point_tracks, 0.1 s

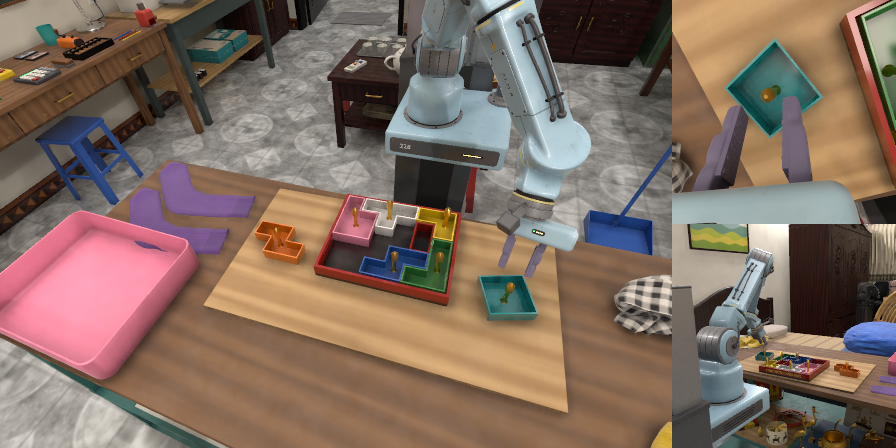R 297 65 619, -19 92 34, -85 -33 42, 31. Base. Camera 625, -8 -69 -72
0: (532.8, 194.8, 0.579)
1: (522.2, 266.0, 0.608)
2: (491.4, 255.0, 0.630)
base: (0.000, 0.000, 0.000)

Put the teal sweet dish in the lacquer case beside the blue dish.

0: (531.0, 200.3, 0.587)
1: (524.8, 270.6, 0.616)
2: (493.6, 261.5, 0.635)
